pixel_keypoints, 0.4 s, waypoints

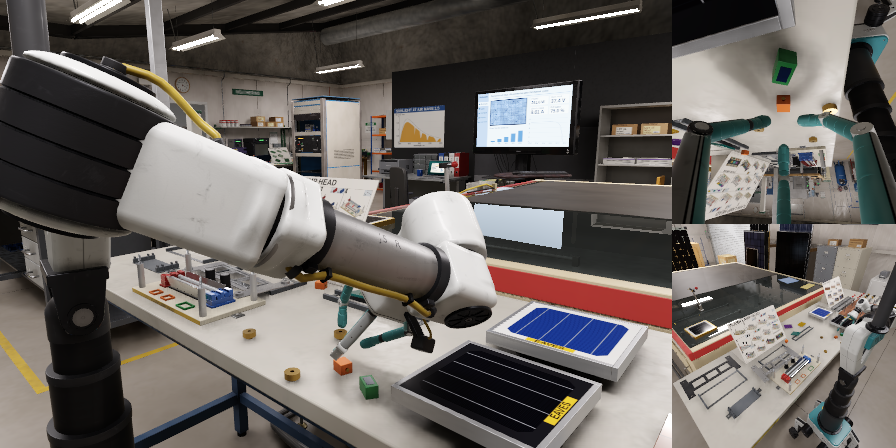R 21 180 725, -33 58 74, -93 -31 -18, 40, tips 0 -26 199, 23 13 200, -23 13 199. Base. Camera 374, -2 -98 -18

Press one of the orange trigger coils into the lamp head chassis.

R541627510529684509493669509t500500500i500500500m500500500 B500500500
